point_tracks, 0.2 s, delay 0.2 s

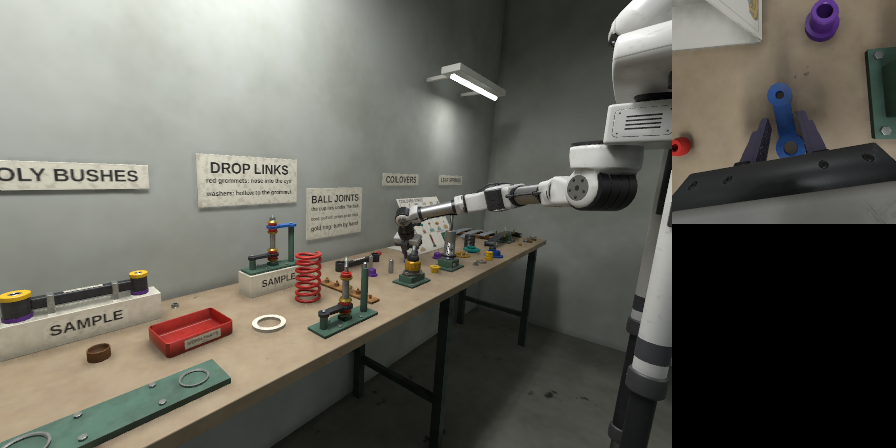R 340 148 1425, 27 80 54, 82 11 -56, 38. Base. Camera 1119, 2 -99 -15
0: (406.0, 235.0, 1.360)
1: (403.9, 254.5, 1.442)
2: (416.0, 256.6, 1.409)
base: (0.000, 0.000, 0.000)

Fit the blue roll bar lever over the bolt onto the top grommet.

0: (406.1, 236.0, 1.361)
1: (404.0, 255.5, 1.442)
2: (416.1, 257.6, 1.410)
